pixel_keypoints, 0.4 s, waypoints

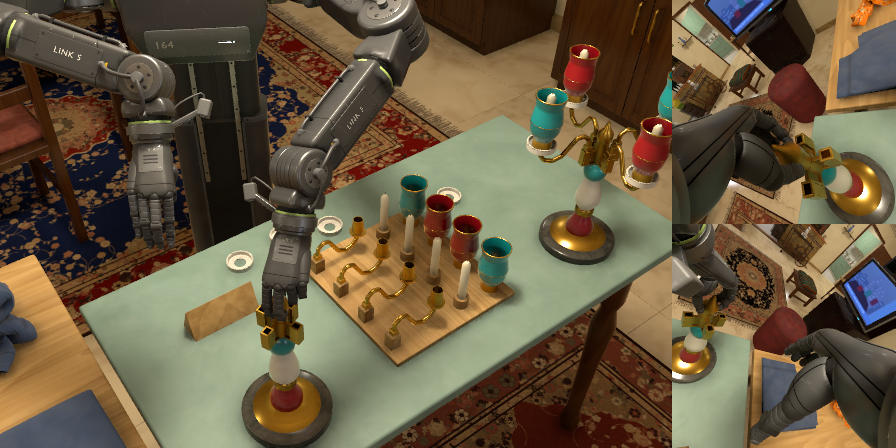R -245 -8 1092, 0 74 67, 9 67 -74, 81, tips 13 -10 103, 18 89 104, 3 90 105, -11 90 102, -24 88 86. L -82 117 1095, 1 74 67, 22 -66 72, 21, tips 16 -24 104, 20 -59 105, 3 -55 105, -8 -36 47, -18 -35 43. Base. Camera 1090, -1 -74 -67

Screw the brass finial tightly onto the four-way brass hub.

R320393500 L439529499450609492437625505t501466483i498517495m501514493r500501500l500500500 B500500500
